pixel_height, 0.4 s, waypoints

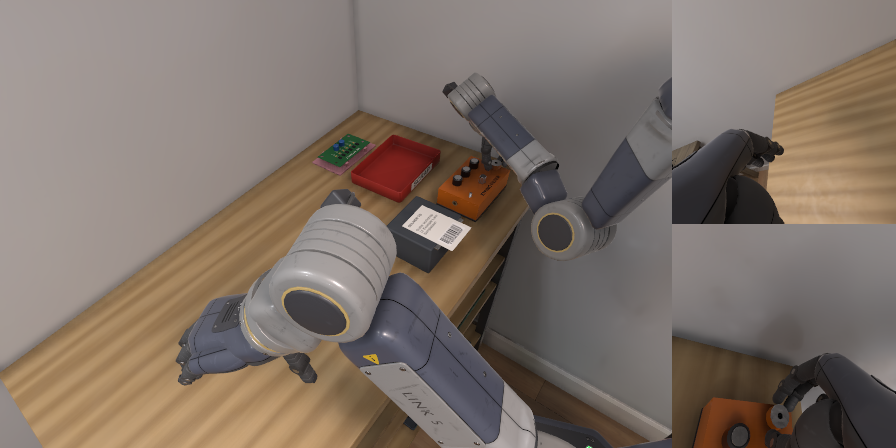R 319 621 783, 0 100 0, 91 0 41, 25, tips 15 27 125, 24 67 125, 7 67 125, -10 41 65, -21 39 59. L -123 420 214, 0 100 0, 96 0 -28, 96, tips 15 12 123, 21 -106 124, 4 -106 125, -13 -107 122, -28 -104 102. Base. Camera 697, -6 71 70, 100 9 0

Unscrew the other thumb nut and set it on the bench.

R495161075500488500487t501510498i500496499m500495499r500500500l500500499 L256360277500500500500 B500500500
